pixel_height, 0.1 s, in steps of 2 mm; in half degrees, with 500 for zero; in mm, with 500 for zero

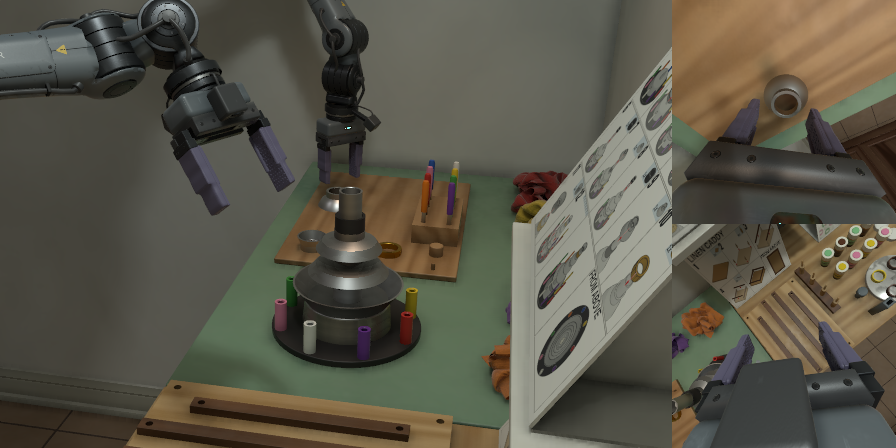R -90 364 951, 49 77 -42, -65 0 -76, 94. L 23 637 1769, 0 100 0, -82 0 -57, 66. Camera 1561, 1 39 92, 100 -2 0

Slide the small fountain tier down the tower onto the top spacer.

R249188599 L338180453
